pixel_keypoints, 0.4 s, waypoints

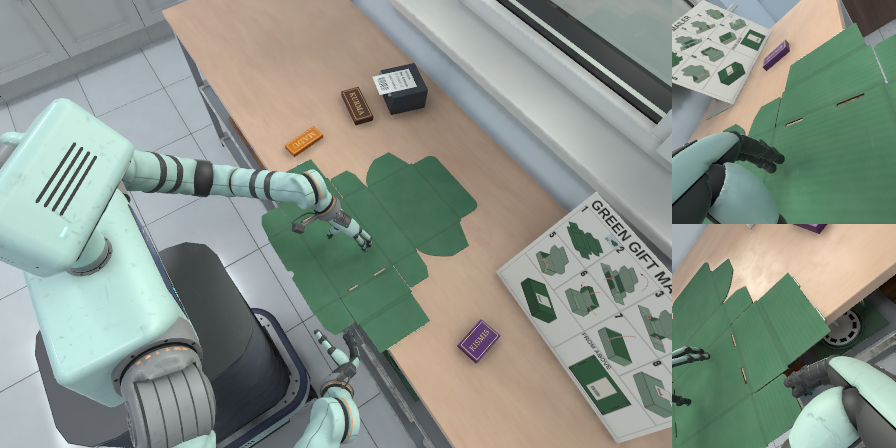R -4 239 935, -41 -69 60, 65 24 72, 81, tips 12 -11 103, 18 90 104, 3 89 105. L 30 45 1106, 3 47 88, -94 -29 19, 81, tips 13 10 103, 18 -89 104, 4 -90 105. Base. Camera 1021, -4 -47 -88

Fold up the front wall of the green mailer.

R503762508471675488498678496t500500500i500500500m500500500 L510491500t501500501m500500500 B500500500
